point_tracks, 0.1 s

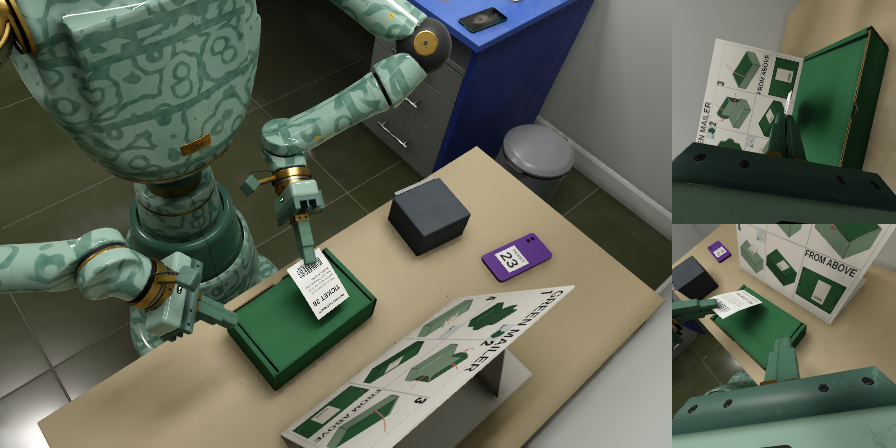R -163 143 854, 64 44 62, 0 81 -58, 0. L -47 57 961, 22 96 -19, -34 26 90, 0. Base. Camera 1761, 8 -58 -81
0: (159.7, 288.5, 0.779)
1: (227.2, 312.1, 0.860)
2: (225.8, 324.2, 0.848)
10: (292.9, 189.8, 0.984)
11: (305.5, 258.1, 0.970)
12: (309.1, 255.6, 0.952)
base: (0.000, 0.000, 0.000)

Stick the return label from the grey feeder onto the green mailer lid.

0: (159.9, 287.9, 0.779)
1: (227.4, 311.7, 0.860)
2: (226.0, 323.8, 0.848)
10: (279.5, 203.0, 0.976)
11: (292.5, 272.0, 0.962)
12: (295.9, 269.8, 0.944)
